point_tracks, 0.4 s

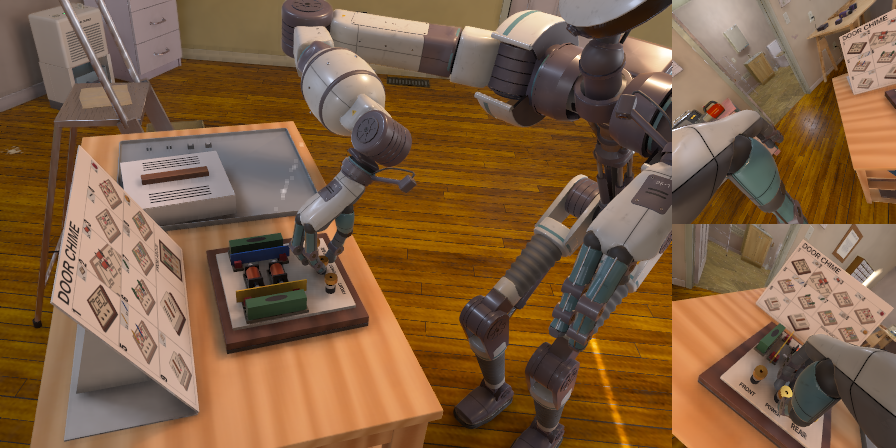R -23 67 1072, -4 82 58, -90 22 -37, 10, tips 15 42 152, 34 70 154, 7 75 155. L 305 88 662, -5 82 57, 72 -37 59, 119, tips 22 14 152, 30 -130 154, 6 -130 154. Base. Camera 732, 5 -82 -57
0: (324.7, 205.3, 1.003)
1: (329.9, 256.3, 1.078)
2: (315.5, 260.1, 1.067)
3: (0.015, 0.042, 0.152)
4: (0.034, 0.070, 0.154)
5: (0.007, 0.075, 0.155)
10: (630.9, 212.6, 0.594)
11: (620.0, 272.8, 0.703)
12: (567.1, 326.0, 0.621)
13: (0.022, 0.014, 0.152)
14: (0.030, -0.130, 0.154)
15: (0.006, -0.130, 0.154)
base: (0.000, 0.000, 0.000)

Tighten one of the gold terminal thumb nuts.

0: (324.3, 207.1, 1.003)
1: (327.4, 259.3, 1.074)
2: (316.8, 259.2, 1.073)
3: (0.030, 0.078, 0.137)
4: (0.030, 0.056, 0.147)
5: (0.007, 0.055, 0.145)
10: (630.0, 213.8, 0.595)
11: (619.3, 273.7, 0.704)
12: (566.4, 326.9, 0.622)
